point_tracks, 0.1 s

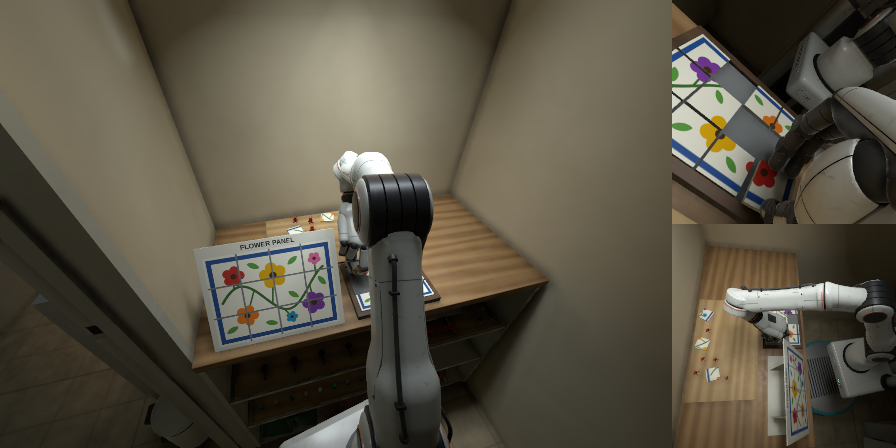R 67 120 807, -13 80 59, 27 60 -75, 33, tips 21 40 176, 33 92 177, 9 96 178, -14 60 80, -31 59 73. Base. Camera 1517, 0 -78 -62
0: (363.1, 231.5, 0.736)
1: (353.2, 255.0, 0.827)
2: (358.7, 266.9, 0.787)
3: (0.021, 0.040, 0.176)
4: (0.033, 0.092, 0.177)
5: (0.009, 0.096, 0.178)
6: (-0.014, 0.060, 0.080)
7: (-0.031, 0.059, 0.073)
base: (0.000, 0.000, 0.000)

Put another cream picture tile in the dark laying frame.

0: (363.6, 232.4, 0.737)
1: (354.2, 257.3, 0.822)
2: (357.9, 265.9, 0.793)
3: (0.022, 0.048, 0.175)
4: (0.033, 0.091, 0.177)
5: (0.009, 0.092, 0.177)
6: (-0.014, 0.061, 0.080)
